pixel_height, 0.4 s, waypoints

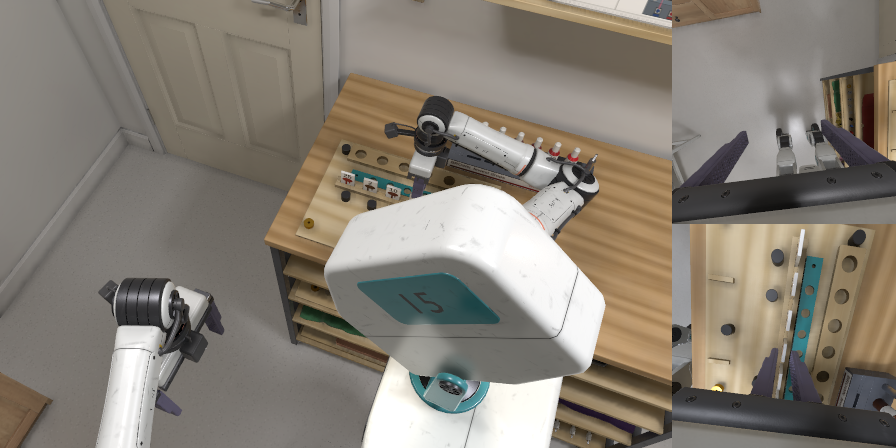R 196 1086 742, 0 100 0, 36 0 93, 22. L -226 866 252, 0 100 0, 38 0 93, 128. Base. Camera 1172, 0 86 51, 100 0 0

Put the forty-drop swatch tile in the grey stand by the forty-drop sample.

R416196053500500500500 L194366306 B500500500
